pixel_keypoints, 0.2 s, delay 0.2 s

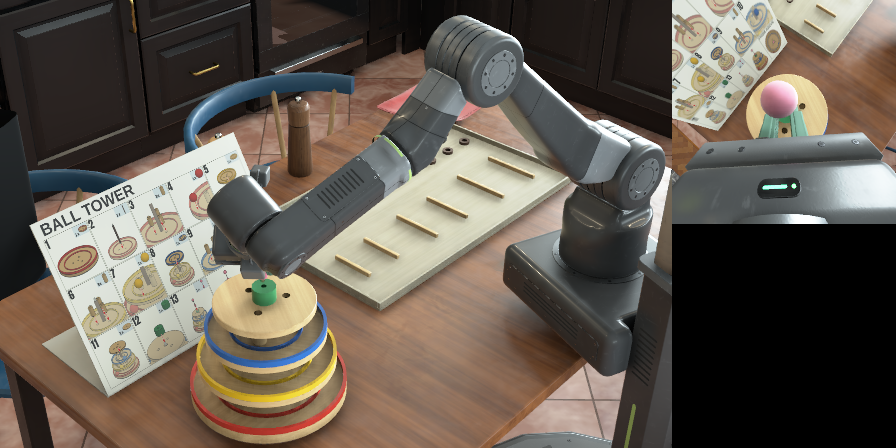R -111 63 1552, 3 35 94, 100 2 -4, 15. Base. Camera 1152, -1 -84 -55

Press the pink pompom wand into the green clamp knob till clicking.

R416521501418561501431561501 B500500500
